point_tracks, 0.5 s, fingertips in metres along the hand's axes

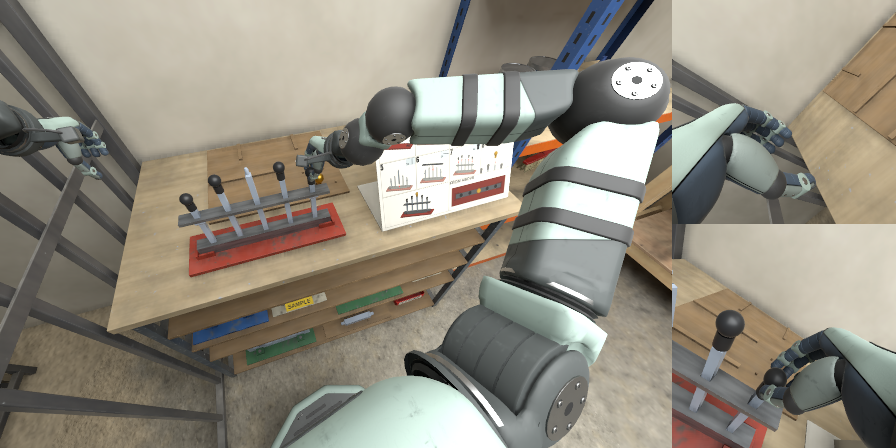R -56 -117 572, -36 52 78, -24 -85 46, 18, tips 13 23 105, 18 54 106, 3 54 105, -10 47 102. L -439 -114 475, 0 49 87, 31 83 -46, 46, tips 13 -10 104, 18 -68 105, 3 -68 105, -11 -69 102. Base. Head -30 52. Camera 574, 0 -62 -78
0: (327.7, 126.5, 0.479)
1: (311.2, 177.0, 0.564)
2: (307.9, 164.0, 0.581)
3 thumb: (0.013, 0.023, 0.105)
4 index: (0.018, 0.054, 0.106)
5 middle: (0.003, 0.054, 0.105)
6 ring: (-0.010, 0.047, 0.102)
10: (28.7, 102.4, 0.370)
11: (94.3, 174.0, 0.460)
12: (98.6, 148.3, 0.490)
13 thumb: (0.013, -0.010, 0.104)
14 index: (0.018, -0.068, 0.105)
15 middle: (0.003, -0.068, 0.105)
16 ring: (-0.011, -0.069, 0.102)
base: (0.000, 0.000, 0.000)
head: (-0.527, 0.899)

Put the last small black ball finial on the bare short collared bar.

0: (327.5, 126.5, 0.479)
1: (311.4, 178.1, 0.562)
2: (307.6, 163.1, 0.582)
3 thumb: (0.013, 0.019, 0.105)
4 index: (0.018, 0.058, 0.106)
5 middle: (0.003, 0.057, 0.105)
6 ring: (-0.010, 0.050, 0.102)
10: (29.1, 102.3, 0.370)
11: (94.6, 173.9, 0.460)
12: (98.8, 148.2, 0.490)
